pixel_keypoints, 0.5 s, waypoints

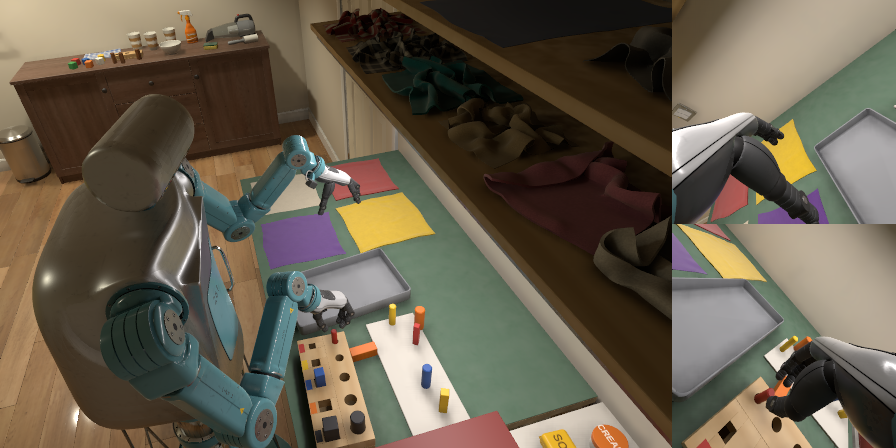R -8 251 1205, 6 80 60, 89 -31 33, 26, tips 15 26 124, 21 67 125, 4 67 125. L 10 -54 1380, 6 80 60, -89 32 -33, 96, tips 15 12 123, 21 -106 124, 4 -106 125. Base. Camera 1033, -6 -80 -60

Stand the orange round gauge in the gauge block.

R497593501489652498511637503t500490500i500510500m500510500 L500416500
